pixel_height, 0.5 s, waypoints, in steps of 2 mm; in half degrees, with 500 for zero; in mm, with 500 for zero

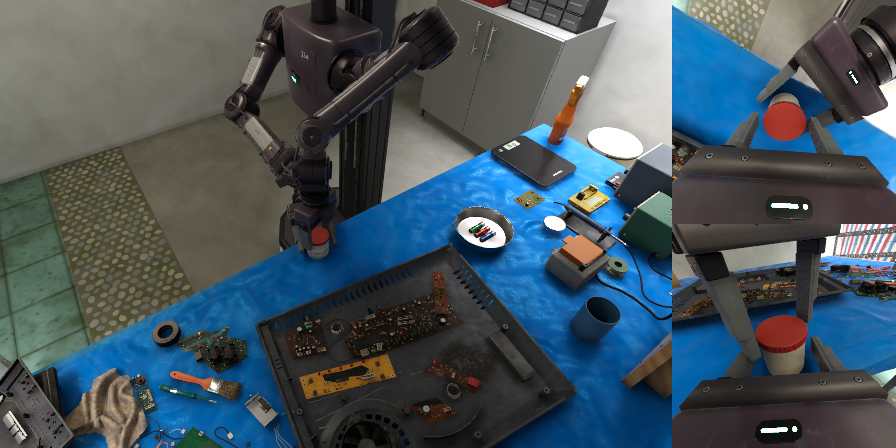R -45 802 683, 26 29 -92, -96 0 -27, 76. L -45 764 683, 0 100 0, 53 0 85, 72. Camera 1569, 0 73 69, 100 0 0

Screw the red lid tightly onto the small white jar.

R313229392500500500500 L316223421500500500500
